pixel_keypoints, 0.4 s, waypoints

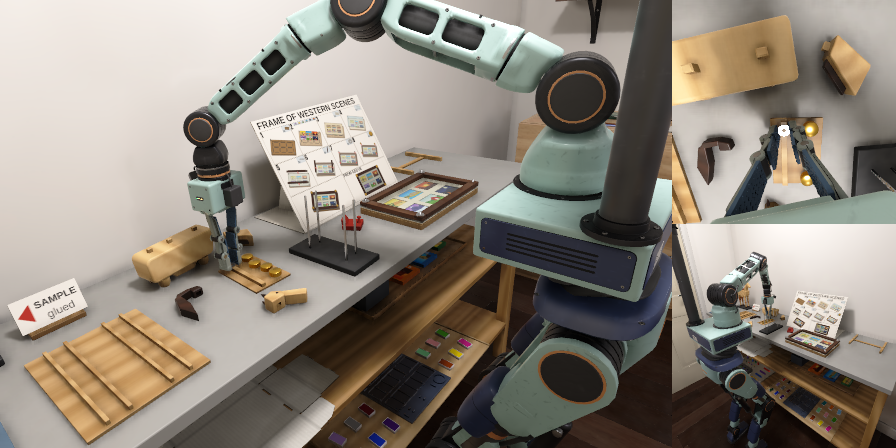R -226 72 954, 6 91 41, 49 -39 78, 18. Base. Camera 477, -6 -91 -41

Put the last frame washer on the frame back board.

R386460498392542505399536491 B500500500
